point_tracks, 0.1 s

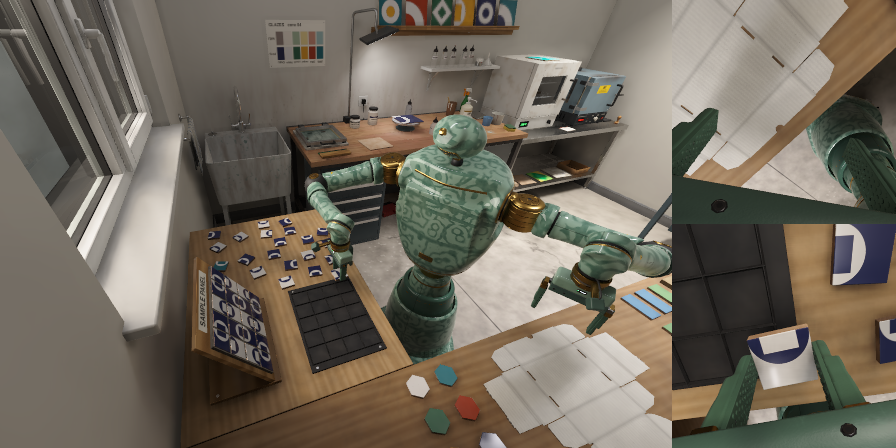R 12 175 1102, -1 80 60, -41 -55 73, 49. L 567 228 754, -1 81 59, -77 -39 51, 110. Base. Camera 847, 2 -81 -59
0: (338.9, 245.9, 1.030)
1: (342.2, 277.1, 1.077)
2: (334.4, 264.6, 1.127)
10: (585.2, 280.8, 0.683)
11: (532.4, 300.5, 0.787)
12: (592.3, 328.7, 0.720)
base: (0.000, 0.000, 0.000)

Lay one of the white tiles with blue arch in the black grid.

0: (346.1, 255.6, 0.991)
1: (348.2, 286.9, 1.039)
2: (341.3, 275.3, 1.083)
10: (585.3, 280.8, 0.683)
11: (532.4, 300.6, 0.787)
12: (592.3, 328.8, 0.720)
